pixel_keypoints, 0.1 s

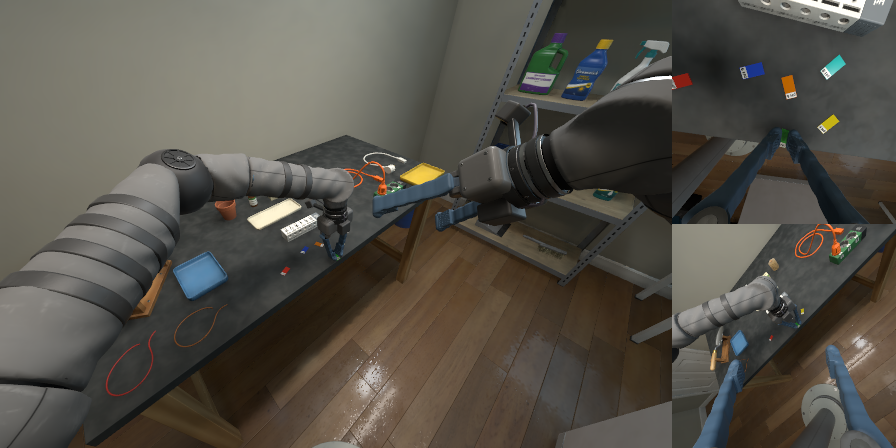R 128 -16 394, -46 23 86, 89 17 43, 124. L -2 93 753, 0 76 65, 73 -44 51, 9. Camera 1435, 0 -76 -65

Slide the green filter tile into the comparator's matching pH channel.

R697419432575451446637479454 L498501502503539505494547498
